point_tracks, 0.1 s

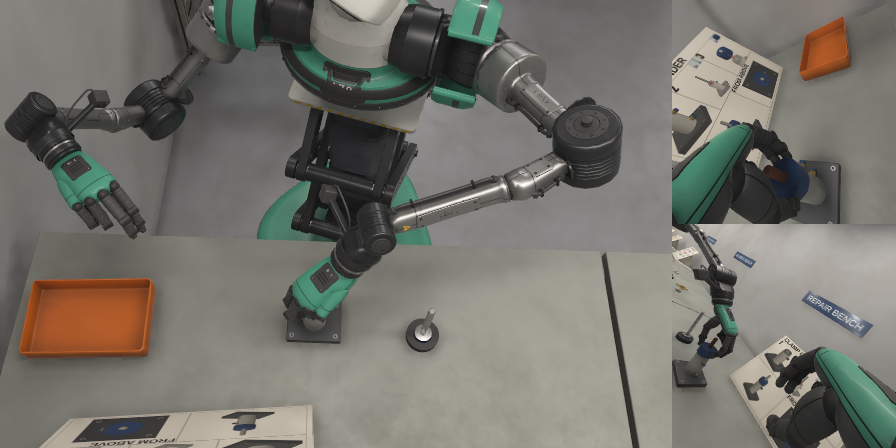R -329 0 1035, 38 76 53, 57 26 -78, 34, tips 15 23 124, 23 71 125, 7 72 125, -10 40 66, -22 39 60. L -40 133 1117, -3 44 90, 83 -49 27, 41, tips 11 -18 124, 24 -74 125, 6 -74 125, -10 -42 57, -22 -41 52. Base. Camera 1163, 1 -46 -89
0: (84.7, 162.6, 0.970)
1: (123.4, 218.7, 1.056)
2: (134.3, 227.6, 1.014)
3: (0.015, 0.023, 0.124)
4: (0.023, 0.071, 0.125)
5: (0.007, 0.072, 0.125)
6: (-0.010, 0.040, 0.066)
7: (-0.022, 0.039, 0.060)
10: (311.3, 274.6, 1.009)
11: (326.2, 291.0, 1.125)
12: (296.7, 309.4, 1.109)
13: (0.011, -0.018, 0.124)
14: (0.024, -0.074, 0.125)
15: (0.006, -0.074, 0.125)
16: (-0.010, -0.042, 0.057)
17: (-0.022, -0.041, 0.052)
base: (0.000, 0.000, 0.000)

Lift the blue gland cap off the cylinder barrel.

0: (84.4, 162.2, 0.971)
1: (123.2, 218.4, 1.056)
2: (134.0, 227.3, 1.014)
5: (0.007, 0.071, 0.125)
6: (-0.010, 0.041, 0.066)
7: (-0.021, 0.039, 0.059)
10: (310.0, 273.1, 1.008)
11: (318.3, 288.9, 1.125)
12: (303.0, 309.8, 1.107)
13: (0.021, -0.063, 0.106)
14: (0.021, -0.051, 0.118)
15: (0.005, -0.053, 0.117)
17: (-0.022, -0.042, 0.051)
